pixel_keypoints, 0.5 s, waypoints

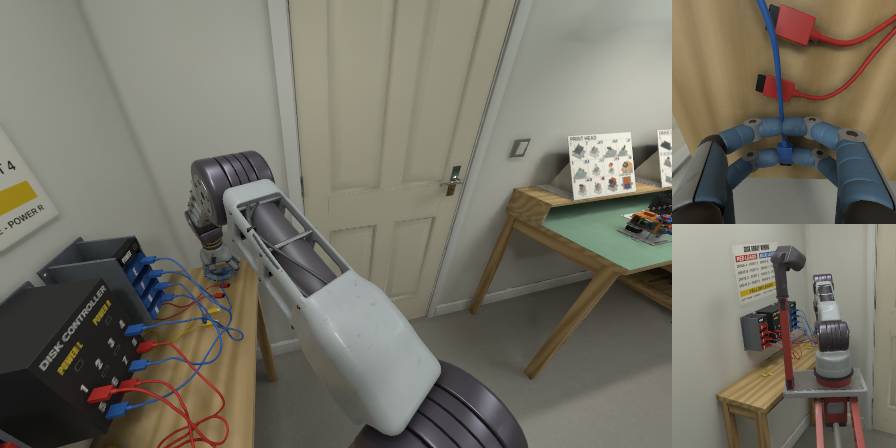R -397 185 852, -3 80 59, -95 16 -27, 0, tips 18 -6 130, 18 5 129, -18 15 131, -18 -13 129. Base. Camera 1414, 0 -86 -51

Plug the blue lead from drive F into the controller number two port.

R378530484392567487383570483t500513491i500479485m500476484r500522486 B500500500
